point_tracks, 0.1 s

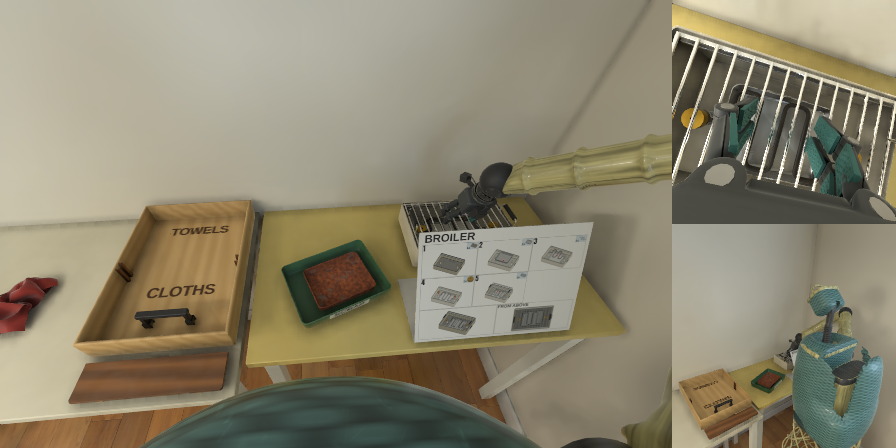R 392 -29 929, -3 34 94, 100 -5 5, 74. Base. Head -4 47. Camera 767, 0 -68 -73
0: (476.0, 198.3, 0.816)
1: (443.4, 214.7, 0.927)
2: (472.1, 213.2, 0.932)
base: (0.000, 0.000, 0.000)
head: (-0.068, 0.821)

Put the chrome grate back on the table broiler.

0: (475.6, 199.5, 0.819)
1: (444.6, 215.6, 0.930)
2: (470.4, 214.3, 0.934)
head: (-0.068, 0.823)
